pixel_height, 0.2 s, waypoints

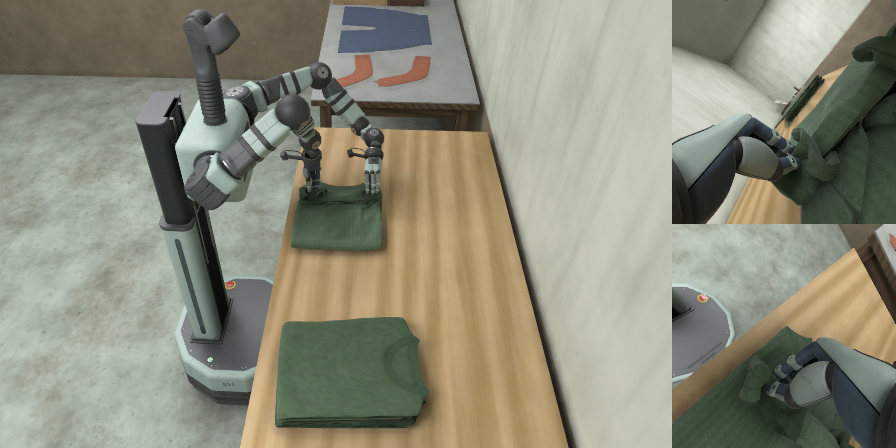R -101 1127 1408, -2 89 -46, 6 46 88, 1, tips 12 26 105, 18 40 105, 2 40 106, -11 39 103. L 99 1126 1393, -3 83 -55, 5 56 83, 1, tips 12 -30 105, 18 -43 106, 2 -43 106, -11 -40 103. Base. Camera 1188, -1 67 74, 100 1 0

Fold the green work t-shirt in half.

R309190055500500500499t506537481i497480488m503489493r500499500 L368192055499500501499t505463480i497522488m502512493r501501498 B500500500
